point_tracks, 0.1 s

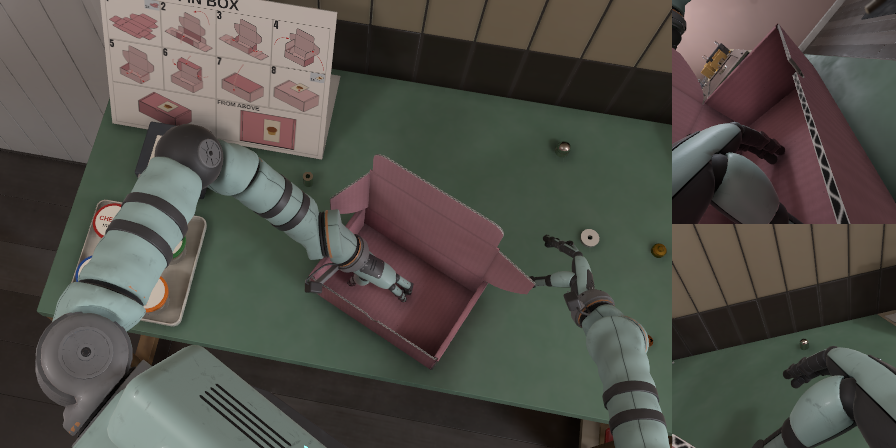R 329 63 1265, -72 -17 68, 56 -72 41, 81, tips 13 -8 104, 18 88 105, 3 88 105. L 76 117 1388, 3 37 93, -96 -24 13, 81, tips 13 10 103, 18 -87 105, 4 -87 105. Base. Camera 1347, 0 -37 -93
0: (605.6, 277.2, 1.183)
1: (521.6, 284.4, 1.244)
2: (549.4, 239.1, 1.285)
3: (0.013, -0.008, 0.104)
4: (0.018, 0.088, 0.105)
5: (0.003, 0.088, 0.105)
10: (378.7, 266.9, 1.277)
11: (350.3, 281.1, 1.394)
12: (404.5, 295.2, 1.381)
13: (0.013, 0.010, 0.103)
14: (0.018, -0.087, 0.105)
15: (0.004, -0.087, 0.105)
base: (0.000, 0.000, 0.000)

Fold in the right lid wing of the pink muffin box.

0: (595.2, 287.2, 1.180)
1: (511.4, 298.3, 1.237)
2: (536.0, 250.4, 1.280)
3: (0.013, -0.009, 0.103)
5: (0.003, 0.087, 0.105)
10: (378.5, 268.9, 1.286)
11: (349.3, 282.9, 1.403)
12: (402.9, 297.2, 1.392)
13: (0.012, 0.007, 0.103)
15: (0.004, -0.090, 0.106)
